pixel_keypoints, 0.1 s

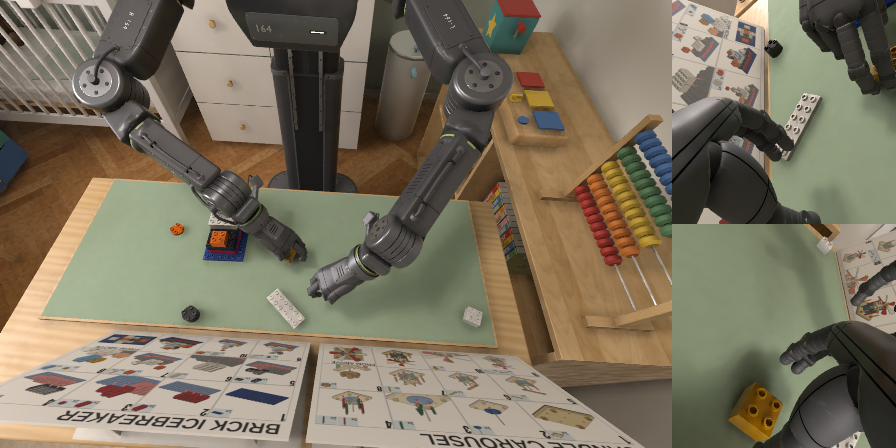R -118 58 719, -4 51 86, 92 36 -17, 76, tips 13 -5 105, 20 83 105, 5 84 105, -8 34 55, -18 32 50. L -7 130 637, -3 51 86, 96 -23 17, 50, tips 12 -7 104, 20 -70 105, 6 -71 105, -9 -34 55, -18 -32 50. Base. Camera 700, 3 -51 -86

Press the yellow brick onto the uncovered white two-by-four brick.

R444503527436531521466550525t500510500i500489500m500489500r500500500l500500500 L497557500513585501478599499t500500500i500499500m500500500r500500500l500500500 B500500500
